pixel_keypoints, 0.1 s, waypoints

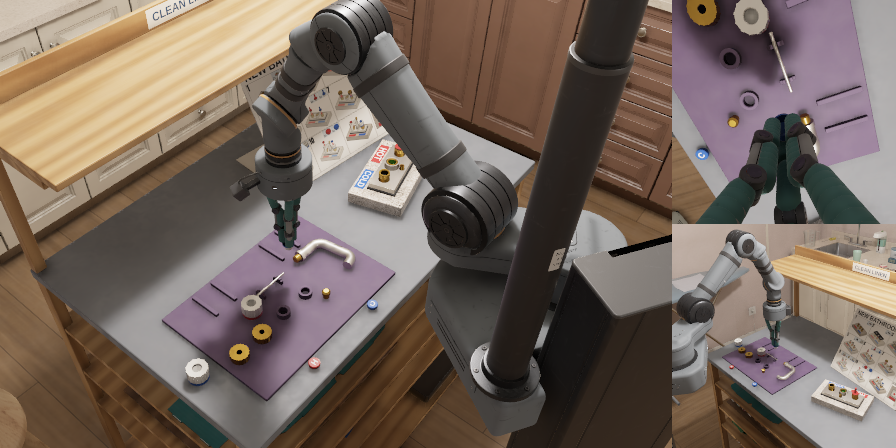R -92 26 1329, -1 72 69, -96 -20 20, 7. Base. Camera 1072, 0 -72 -70

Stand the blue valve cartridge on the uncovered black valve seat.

R481406538486477536476474535 B500500500
